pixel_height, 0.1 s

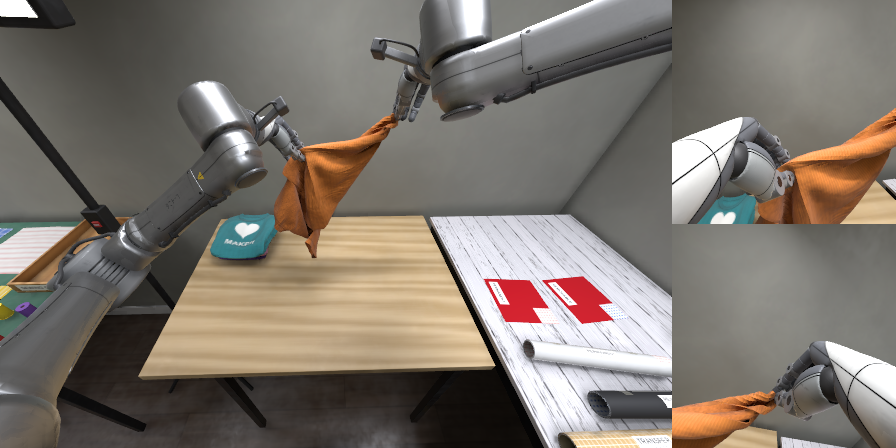R 140 160 559, -9 93 36, 26 -33 91, 0, tips 19 51 132, 25 59 137, 7 54 134, -11 52 131. L -84 244 532, 49 82 31, 21 23 -95, 0, tips 18 -46 132, 24 -63 135, 6 -62 135, -12 -58 131. Base. Camera 677, 0 65 76, 100 0 0

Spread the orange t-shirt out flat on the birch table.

R396112519499511497500t501517492i497485493m500496498r500500500 L301162417497496491499t501483492i499514494m500507497r500500500 B500500500
